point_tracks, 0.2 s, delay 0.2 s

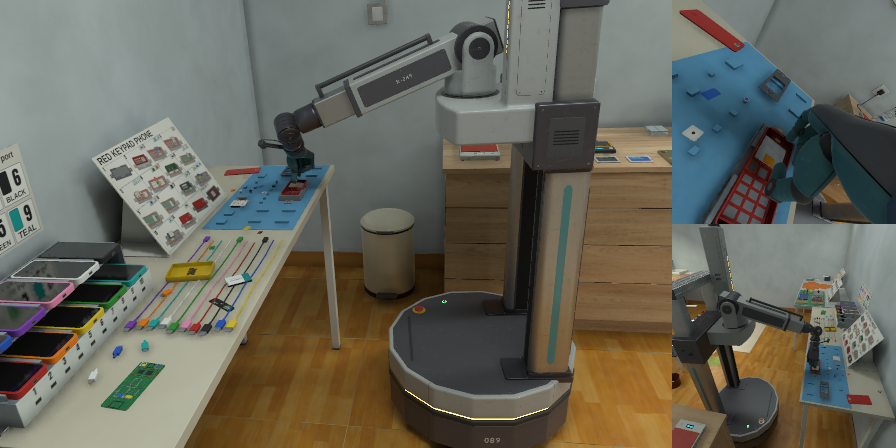R -122 -140 1802, 7 91 41, 19 -41 89, 16, tips 17 23 104, 17 72 105, 6 36 86, -9 31 78, -18 32 70. Base. Camera 1405, -7 -91 -40
0: (293.4, 143.1, 1.753)
1: (295.6, 181.3, 1.786)
2: (298.5, 177.4, 1.818)
3: (0.017, 0.023, 0.104)
4: (0.017, 0.072, 0.105)
5: (0.006, 0.036, 0.086)
6: (-0.009, 0.031, 0.078)
7: (-0.018, 0.032, 0.070)
base: (0.000, 0.000, 0.000)

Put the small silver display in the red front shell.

0: (299.5, 139.6, 1.744)
1: (301.7, 178.1, 1.776)
2: (304.4, 174.3, 1.809)
3: (0.016, 0.022, 0.104)
4: (0.016, 0.073, 0.105)
7: (-0.018, 0.033, 0.070)
